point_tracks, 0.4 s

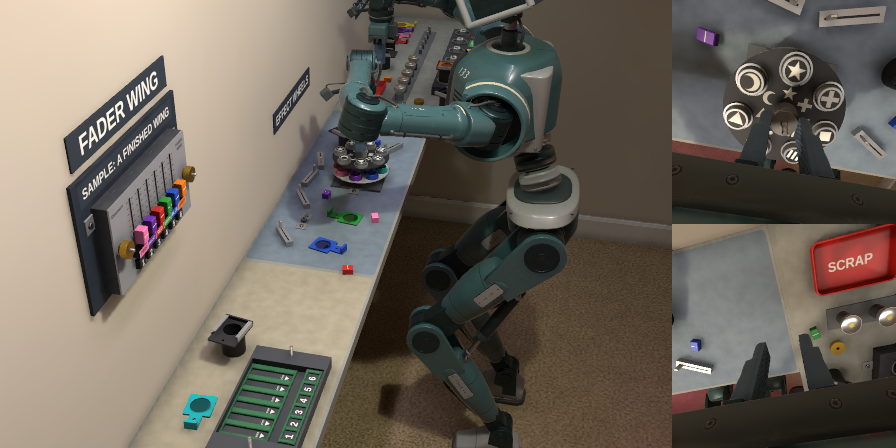R 122 -450 2375, 1 85 52, 23 -51 83, 32. L 61 -194 2083, 1 85 52, 25 -51 82, 27. Base. Camera 1885, 0 -85 -53
0: (379.8, 18.9, 2.312)
1: (377.2, 64.5, 2.353)
2: (380.8, 57.8, 2.397)
10: (360.5, 97.7, 2.020)
11: (362.1, 139.3, 2.102)
12: (357.9, 147.6, 2.063)
base: (0.000, 0.000, 0.000)

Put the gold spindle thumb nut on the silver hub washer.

0: (393.8, 16.1, 2.331)
1: (390.9, 61.6, 2.370)
2: (394.5, 54.5, 2.417)
10: (360.6, 92.3, 2.012)
11: (362.8, 133.0, 2.101)
12: (357.2, 143.9, 2.050)
